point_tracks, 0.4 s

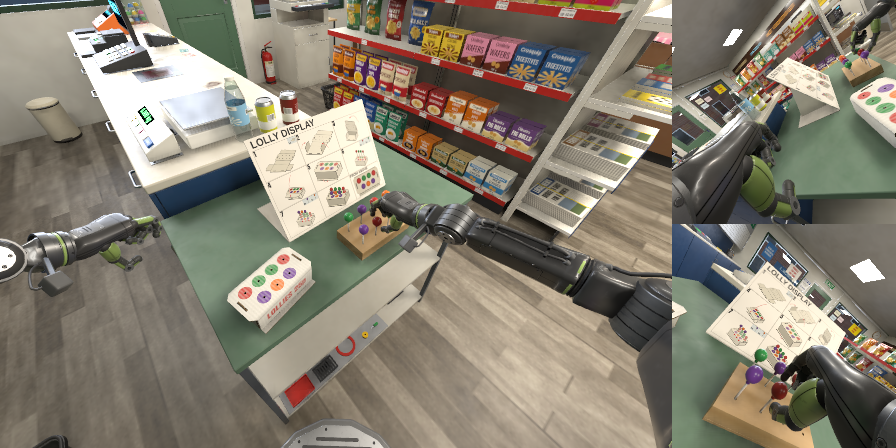R 115 -9 707, -27 36 89, -53 -83 17, 20, tips 14 22 124, 16 71 125, 7 43 74, -10 40 66, -21 39 59. L -405 53 580, 18 41 90, -44 85 -30, 28, tips 16 -17 107, 16 -77 108, 6 -44 74, -10 -41 66, -22 -39 59. Base. Camera 1381, 0 -69 -72
0: (400.0, 200.0, 0.600)
1: (382.1, 225.9, 0.704)
2: (373.7, 213.5, 0.711)
3: (0.014, 0.022, 0.124)
4: (0.016, 0.071, 0.125)
5: (0.007, 0.043, 0.074)
6: (-0.010, 0.040, 0.066)
7: (-0.021, 0.039, 0.059)
10: (96.2, 225.0, 0.472)
11: (142.9, 256.8, 0.572)
12: (157.1, 237.6, 0.587)
13: (0.016, -0.017, 0.107)
14: (0.016, -0.077, 0.108)
15: (0.006, -0.044, 0.074)
16: (-0.010, -0.041, 0.066)
17: (-0.022, -0.039, 0.059)
base: (0.000, 0.000, 0.000)

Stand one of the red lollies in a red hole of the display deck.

0: (399.9, 200.0, 0.600)
1: (381.0, 224.4, 0.705)
2: (374.7, 214.9, 0.710)
3: (0.015, 0.030, 0.123)
4: (0.015, 0.062, 0.125)
5: (0.006, 0.043, 0.073)
10: (96.2, 225.0, 0.472)
11: (142.9, 256.8, 0.572)
12: (157.2, 237.5, 0.587)
13: (0.015, -0.017, 0.107)
14: (0.016, -0.076, 0.107)
16: (-0.010, -0.041, 0.065)
